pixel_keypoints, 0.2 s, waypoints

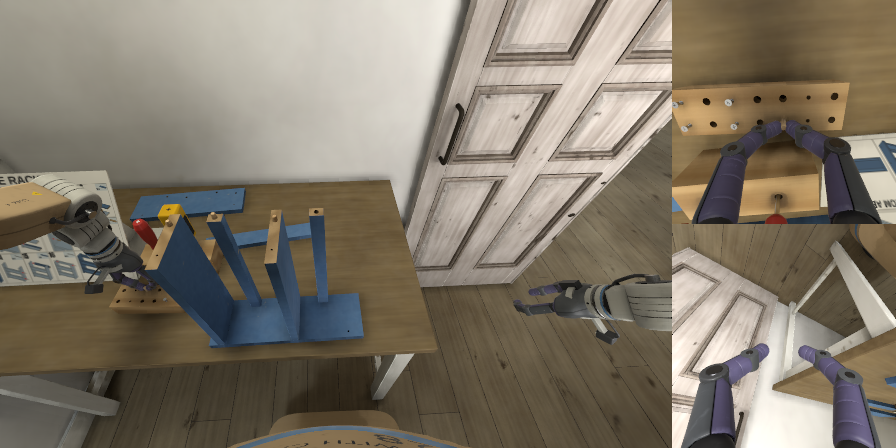R 447 172 636, -18 21 96, -87 43 -26, 34, tips 0 -26 146, 0 25 146. L -483 157 688, 0 67 75, -100 1 -1, 2, tips 0 9 146, 0 -9 146. Base. Camera 675, 0 -66 -75

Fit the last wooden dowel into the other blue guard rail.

R742612500698599501680618498t500499500i500500501 L280549494305590494310590494t500492496i500512495
